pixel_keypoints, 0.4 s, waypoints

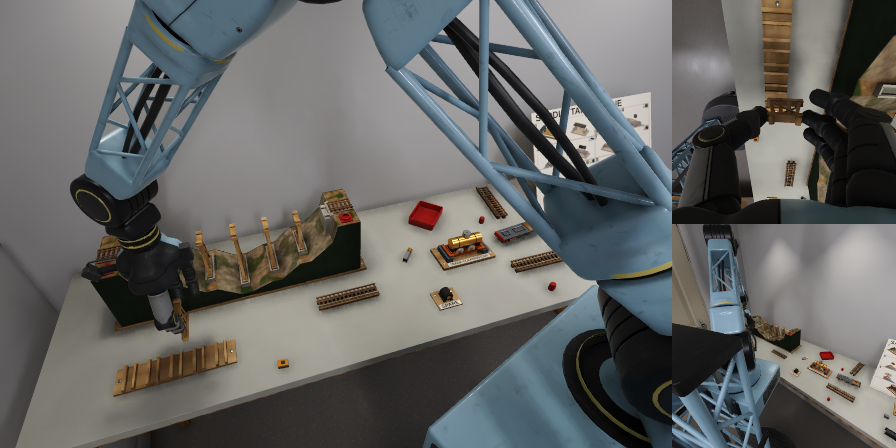R -304 162 714, 3 76 65, -28 -62 74, 44, tips 0 -33 177, 30 42 178, 0 34 177, -30 42 178. Camera 731, -4 -76 -65

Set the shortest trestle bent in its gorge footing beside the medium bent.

R307489551328571554329546537t500504499i500501500m500494499r500501500
